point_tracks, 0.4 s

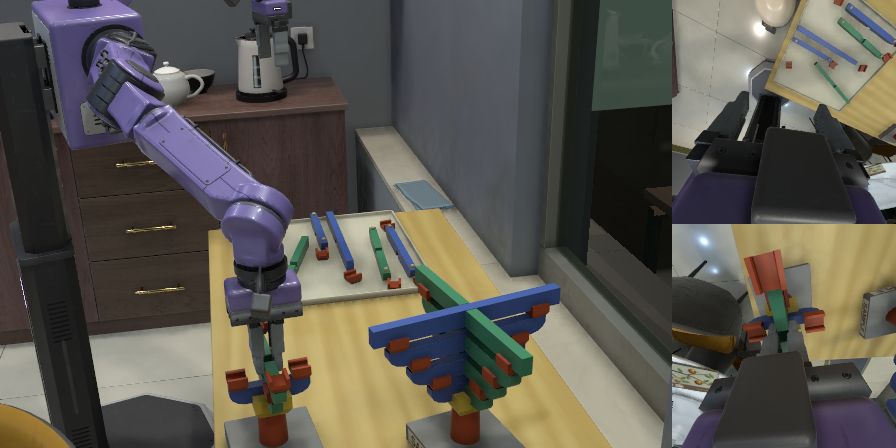R -93 186 1153, 3 92 39, 97 -13 23, 14. L -137 -363 1836, 4 92 39, 41 34 -85, 94. Base. Camera 772, -4 -92 -39
0: (261.0, 280.7, 1.107)
1: (254.3, 361.5, 1.150)
2: (279.2, 357.4, 1.157)
10: (267.8, -1.2, 1.790)
11: (281.2, 60.0, 1.788)
12: (262.9, 51.1, 1.885)
base: (0.000, 0.000, 0.000)

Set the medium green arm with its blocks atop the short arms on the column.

0: (261.1, 281.3, 1.108)
1: (247.1, 363.3, 1.149)
2: (286.3, 356.7, 1.161)
10: (267.8, -1.2, 1.790)
11: (281.2, 60.1, 1.788)
12: (263.0, 51.2, 1.885)
